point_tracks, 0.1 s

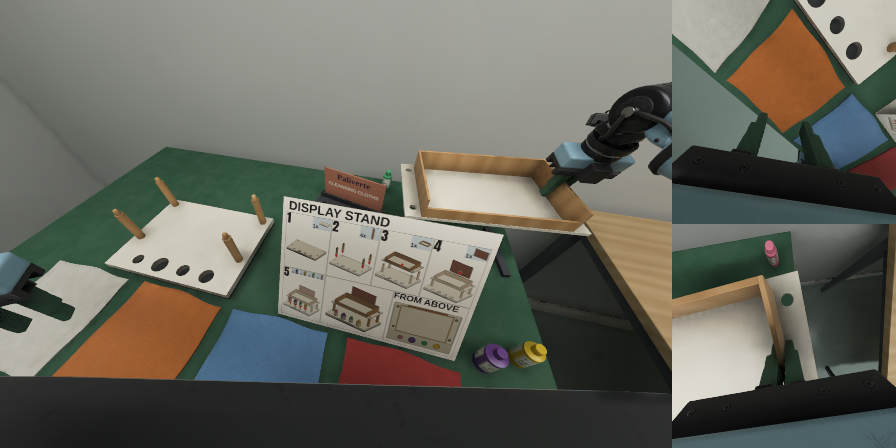R 511 -80 536, 3 50 86, 99 11 -10, 5. L -450 143 341, 0 67 74, 95 -23 20, 46. Base. Camera 1374, 0 -67 -74
0: (597.9, 150.5, 0.432)
1: (543.0, 189.3, 0.537)
2: (554.3, 190.2, 0.535)
10: (-64.8, 278.2, 0.252)
11: (65.6, 309.9, 0.348)
12: (12.7, 323.5, 0.335)
base: (0.000, 0.000, 0.000)

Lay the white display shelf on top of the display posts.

0: (599.7, 149.9, 0.430)
1: (544.4, 188.8, 0.535)
2: (553.4, 189.7, 0.533)
10: (-65.8, 278.7, 0.252)
11: (65.1, 310.2, 0.348)
12: (12.2, 323.9, 0.334)
base: (0.004, 0.019, -0.002)
